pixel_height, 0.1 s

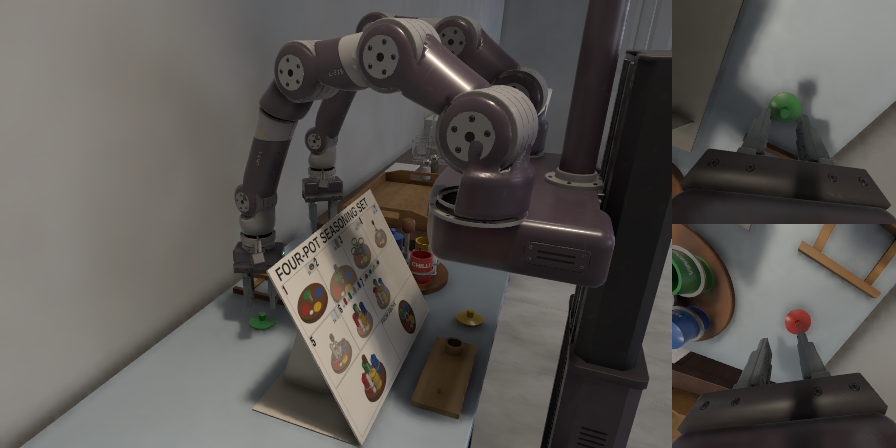R -29 467 1168, 2 100 -1, -97 1 -24, 38. L -149 521 886, 0 100 0, -100 0 4, 38. Base. Camera 582, 0 37 93, 100 -1 0

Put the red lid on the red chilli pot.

R313238077500500501500 L261299061500500500500 B500500500
